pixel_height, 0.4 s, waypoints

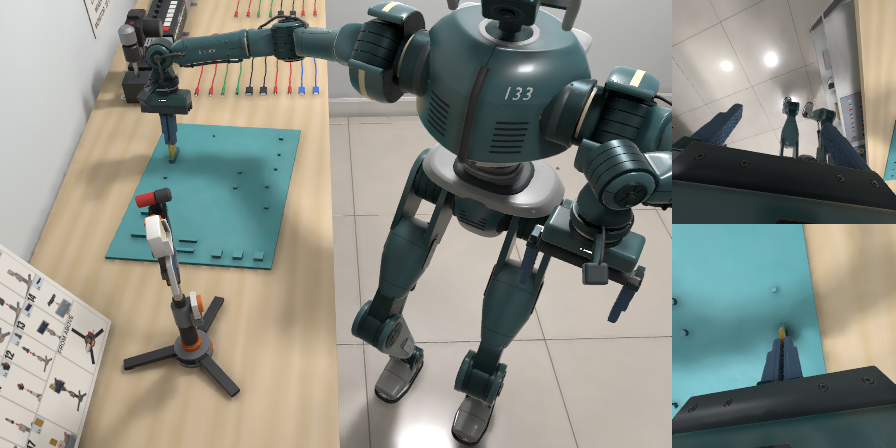R -406 962 1239, -2 97 -25, -100 0 8, 3. L 312 672 531, 0 100 0, -85 0 53, 110. Base. Camera 1025, 0 71 70, 100 0 0

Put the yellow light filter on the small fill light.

R168133080500500500498
